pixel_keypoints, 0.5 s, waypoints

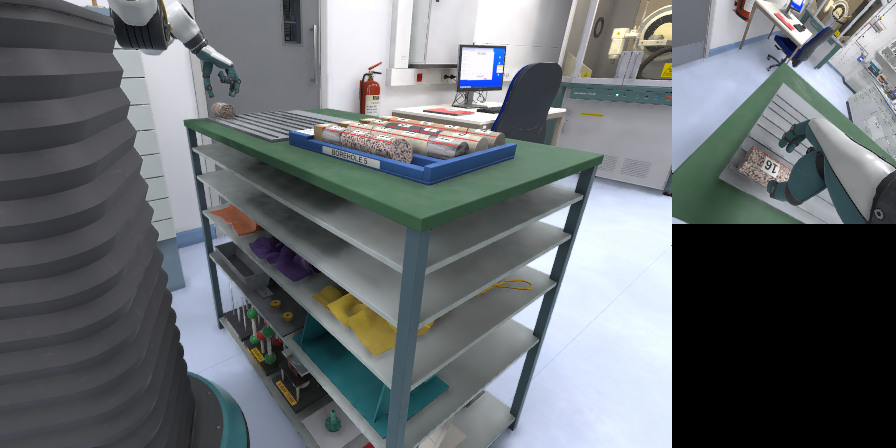R -363 -417 1141, -1 91 41, 80 -24 55, 51, tips 15 14 124, 23 80 125, 6 80 125, -10 40 66, -21 39 60. Base. Camera 1060, 1 -91 -41

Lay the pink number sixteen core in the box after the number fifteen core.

R381252510374315507397312512t500497500i500503500m500503500r500500500l500501500 B500500500
